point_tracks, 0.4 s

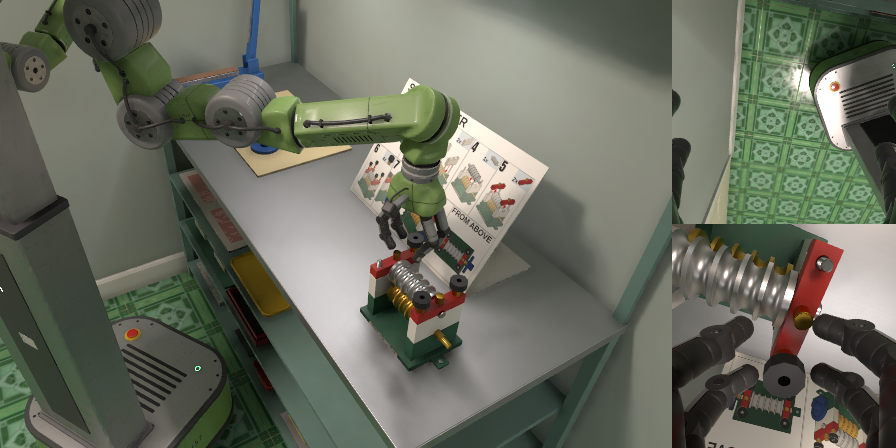R 131 35 986, -2 77 63, -79 -40 47, 37, tips 19 -26 146, 18 26 147, -18 26 146, -18 -26 147. L -595 -401 1495, -2 77 63, 63 50 -60, 126, tips 18 74 147, 18 -74 147, -18 -74 147, -18 74 147. Base. Camera 809, 2 -77 -63
0: (416.6, 187.5, 0.910)
1: (422.9, 249.5, 0.972)
2: (395.7, 236.1, 0.999)
3: (0.019, -0.026, 0.146)
4: (0.018, 0.026, 0.147)
5: (-0.018, 0.026, 0.146)
6: (-0.018, -0.026, 0.147)
10: (102.5, 29.4, 1.419)
11: (124.4, 83.4, 1.452)
12: (103.3, 64.7, 1.539)
13: (0.018, 0.074, 0.147)
14: (0.018, -0.074, 0.147)
15: (-0.018, -0.074, 0.147)
16: (-0.018, 0.074, 0.147)
base: (0.000, 0.000, 0.000)

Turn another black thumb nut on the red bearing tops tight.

0: (426.5, 188.5, 0.907)
1: (433.1, 240.6, 0.990)
2: (403.6, 246.7, 0.977)
4: (0.018, 0.027, 0.147)
6: (-0.018, -0.026, 0.146)
10: (102.5, 29.4, 1.420)
11: (124.4, 83.4, 1.452)
12: (103.3, 64.8, 1.539)
